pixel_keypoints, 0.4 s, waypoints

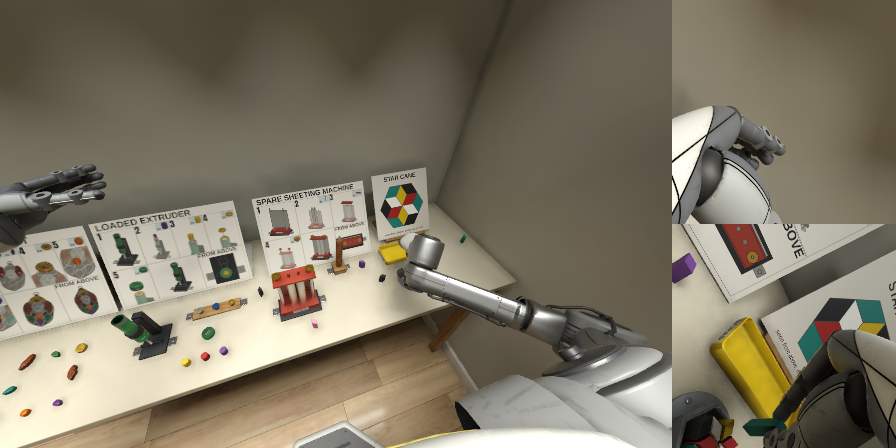R 279 119 797, 47 54 70, -32 -64 70, 2, tips 16 37 134, 17 61 135, 7 48 68, -11 46 60. L -440 -76 401, 72 -46 52, 69 39 -61, 104, tips 9 10 133, 25 -112 135, 7 -113 135, -11 -113 131. Base. Camera 730, 0 -74 -67

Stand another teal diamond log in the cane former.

R564527507574553511572549501t501511497i502490496m500500500r500499501 L154478498256451498255423498 B500500500
